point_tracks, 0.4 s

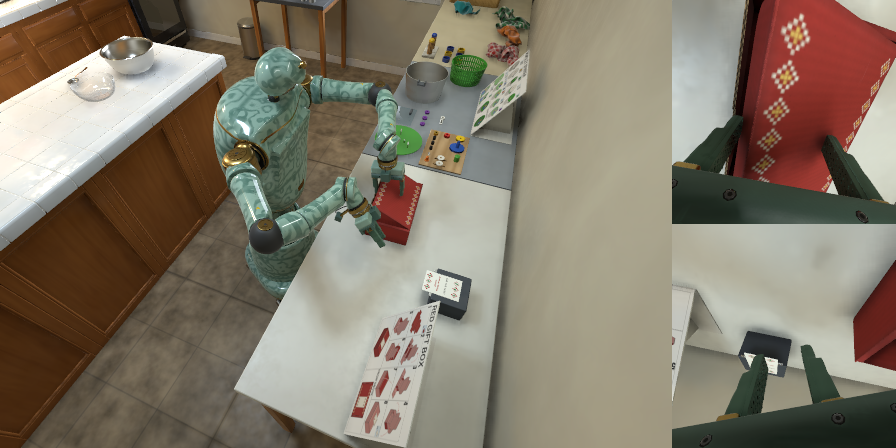R 147 51 1096, 56 74 38, 13 -53 84, 36. L 197 -124 1252, 15 69 71, 93 14 -34, 84. Base. Camera 1030, -1 -62 -78
0: (360.7, 210.8, 1.051)
1: (380.0, 243.5, 1.073)
2: (380.3, 233.7, 1.120)
10: (386.7, 163.6, 1.167)
11: (401.9, 191.3, 1.235)
12: (374.5, 188.3, 1.270)
base: (0.000, 0.000, 0.000)

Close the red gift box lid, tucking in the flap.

0: (367.2, 221.7, 1.059)
1: (391.4, 252.1, 1.064)
2: (388.2, 245.4, 1.117)
10: (383.6, 167.0, 1.180)
11: (399.8, 194.9, 1.252)
12: (366.1, 188.9, 1.288)
